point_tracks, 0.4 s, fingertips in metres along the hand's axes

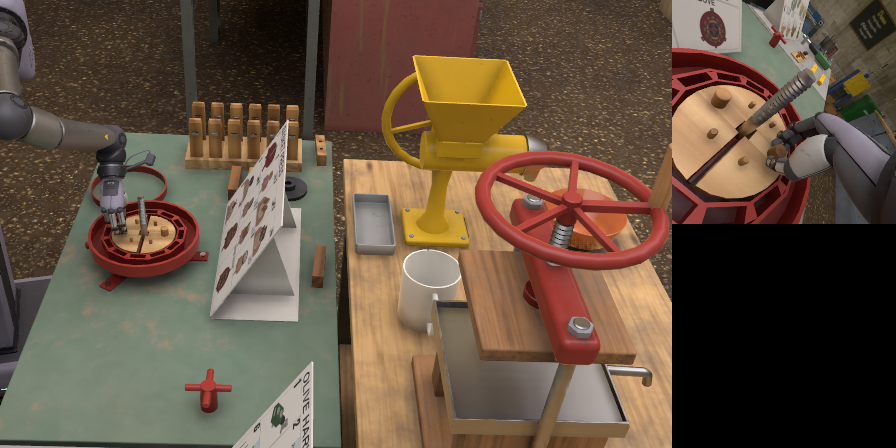R -494 8 1831, 1 81 59, 5 59 -81, 11, tips 13 26 104, 20 50 105, 5 50 105, -8 36 47. Base. Camera 1225, 6 -79 -60
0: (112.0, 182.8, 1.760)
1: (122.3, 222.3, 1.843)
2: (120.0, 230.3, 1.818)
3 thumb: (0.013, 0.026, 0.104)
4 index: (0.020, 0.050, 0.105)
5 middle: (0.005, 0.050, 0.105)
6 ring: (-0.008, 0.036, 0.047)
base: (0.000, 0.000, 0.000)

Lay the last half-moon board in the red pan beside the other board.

0: (113.1, 184.2, 1.762)
1: (123.6, 223.2, 1.847)
2: (121.0, 232.0, 1.819)
3 thumb: (0.013, 0.024, 0.104)
4 index: (0.020, 0.052, 0.105)
5 middle: (0.005, 0.053, 0.105)
6 ring: (-0.008, 0.036, 0.046)
